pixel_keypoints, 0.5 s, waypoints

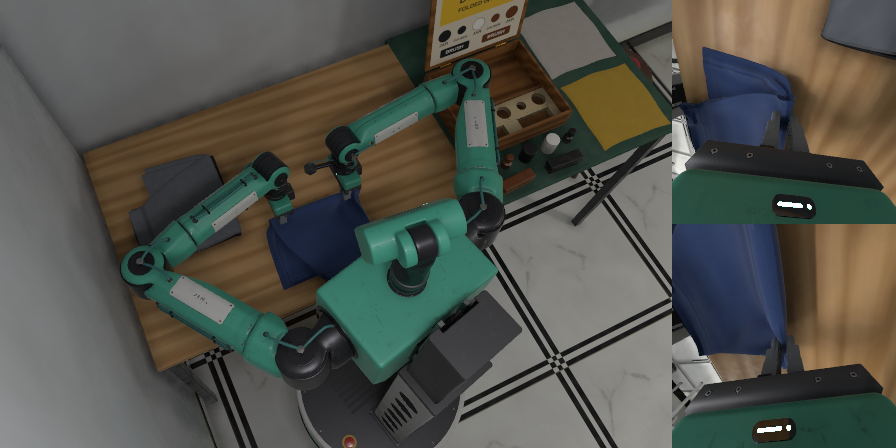R 25 -85 1669, 3 54 84, -42 -76 50, 9. L -148 -20 1633, 5 53 85, -42 -76 50, 13. Base. Camera 1559, 3 -41 -91

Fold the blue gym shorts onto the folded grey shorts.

R507409495510454496507446493 L439447493442480492446490494 B500500500
